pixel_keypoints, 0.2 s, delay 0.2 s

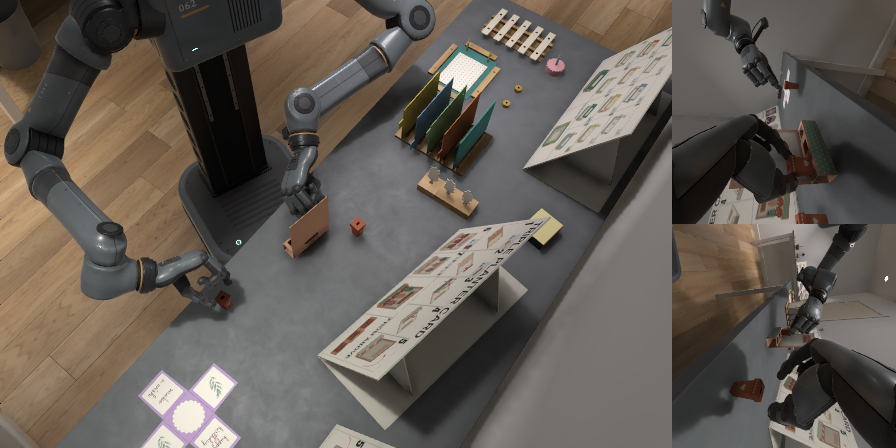R -230 130 1194, 64 63 44, 60 -77 22, 20, tips 17 21 124, 26 72 125, 6 44 75, -13 40 67. L -43 -24 1286, 51 79 34, 58 -61 54, 10, tips 17 -28 123, 25 -64 125, 6 -44 67, -13 -41 60. Camera 1195, 0 -47 -88

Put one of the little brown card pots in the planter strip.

R336542500377607501388587499t500500500i500500500m500500500r500500500 L448418511482482508476491512t501495499i500505499m500500500r500500500
